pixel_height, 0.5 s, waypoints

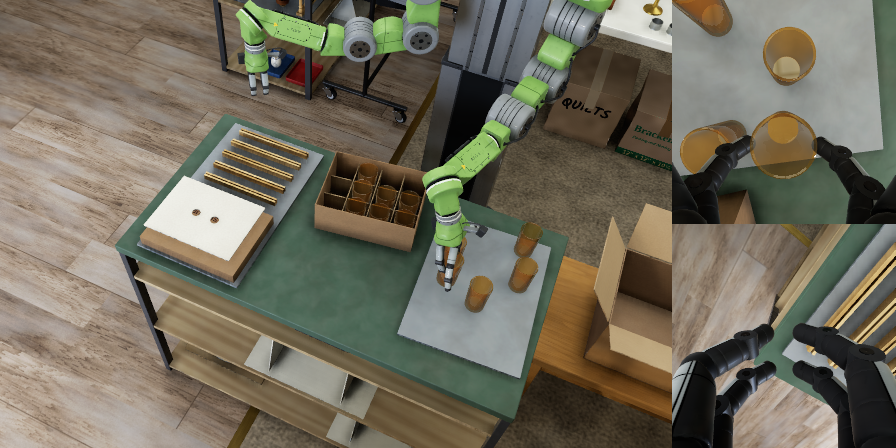R -194 1335 1543, 0 100 0, 20 0 -98, 15, tips 19 -15 146, 18 15 147, -18 15 146, -18 -15 147. L 352 1333 911, 29 94 -18, -50 -1 -86, 126, tips 18 98 131, 18 -104 128, -18 -34 148, -18 34 148. Base. Camera 1482, 3 79 61, 100 -3 0

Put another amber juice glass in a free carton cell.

R258087147500500500499t500500500i500500500m500501500r500500500 L448227231501462499500t500500500m500516497r500485497 B500500500
